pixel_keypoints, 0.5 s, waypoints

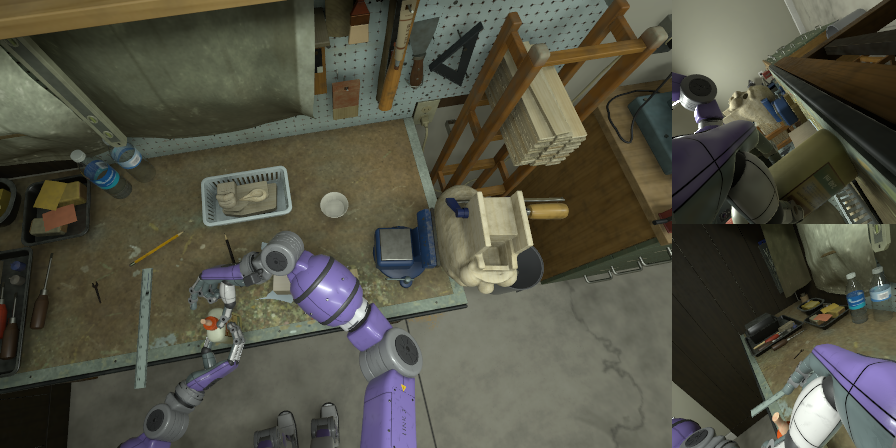R -268 185 757, -37 89 26, -86 -43 28, 38, tips 15 10 124, 15 83 125, 6 43 76, -10 41 66. L -266 250 872, -3 -93 38, -100 3 0, 29, tips 16 -22 124, 20 -66 126, 4 -65 125, -12 -64 121. Camera 983, -1 -35 -94

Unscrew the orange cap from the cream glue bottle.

R388600401370654467366617476t500500500i500500501m500500498r500500500 L384735500382654501396653501t506447473i499531486m500517492r501507498
